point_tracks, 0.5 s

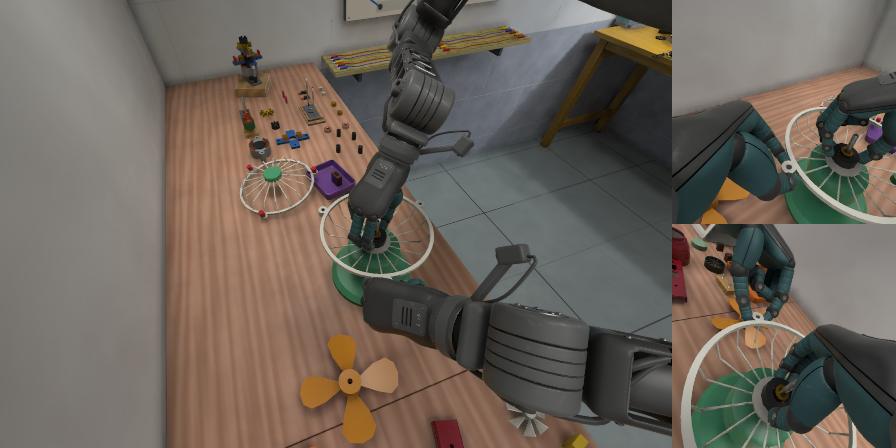R 69 17 545, 3 65 76, -68 57 -47, 32, tips 14 23 124, 24 70 125, 6 69 125, -10 43 56. L 78 90 465, 7 1 100, 100 6 -7, 4, tips 15 -34 124, 16 -61 125, 7 -45 63, -10 -42 56. Base. Camera 560, -1 -64 -76
0: (380.1, 181.6, 0.454)
1: (383.2, 224.3, 0.557)
2: (365.0, 241.6, 0.533)
3: (0.014, 0.023, 0.124)
4: (0.024, 0.070, 0.125)
5: (0.006, 0.069, 0.125)
6: (-0.010, 0.043, 0.056)
10: (396.9, 302.9, 0.345)
11: (394.7, 283.4, 0.464)
12: (378.7, 282.3, 0.466)
13: (0.015, -0.034, 0.124)
14: (0.016, -0.061, 0.125)
15: (0.007, -0.045, 0.063)
16: (-0.010, -0.042, 0.056)
base: (0.000, 0.000, 0.000)

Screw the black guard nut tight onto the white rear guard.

0: (380.7, 181.7, 0.453)
1: (384.5, 234.9, 0.541)
2: (363.6, 231.2, 0.547)
3: (0.018, 0.044, 0.119)
4: (0.023, 0.059, 0.122)
5: (0.006, 0.061, 0.122)
10: (397.0, 303.0, 0.345)
11: (393.5, 283.4, 0.464)
12: (380.1, 282.5, 0.465)
13: (0.016, -0.041, 0.122)
14: (0.016, -0.055, 0.123)
15: (0.007, -0.045, 0.064)
